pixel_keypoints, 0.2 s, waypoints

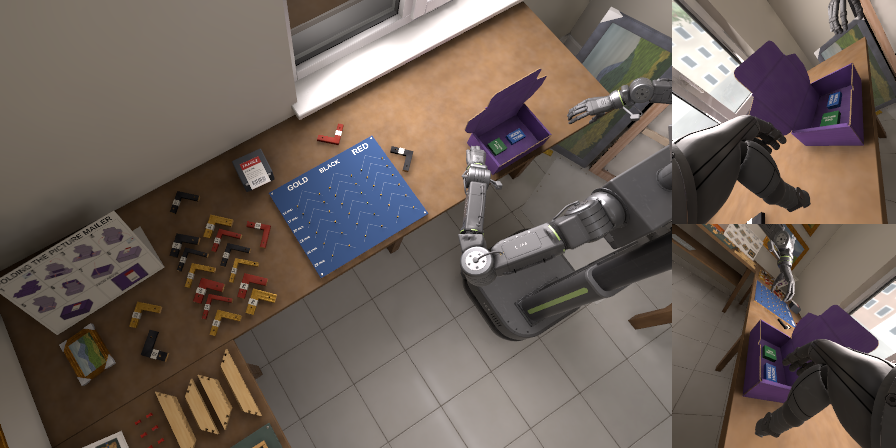R 888 -373 1720, -20 33 92, -98 2 -22, 74, tips 13 -4 104, 18 83 106, 3 83 105, -11 83 103, -23 81 89. L 487 -209 1666, 6 12 99, -24 96 -11, 65, tips 13 -1 104, 18 -78 105, 3 -78 105, -11 -78 102, -23 -78 90. Base. Camera 2444, -1 -32 -95

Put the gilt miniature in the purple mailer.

R766317500753346500733345501t500500500m500500500l500501500 L646396500635425500639395500t500500500i500499500r500500500l500499500 B501510500
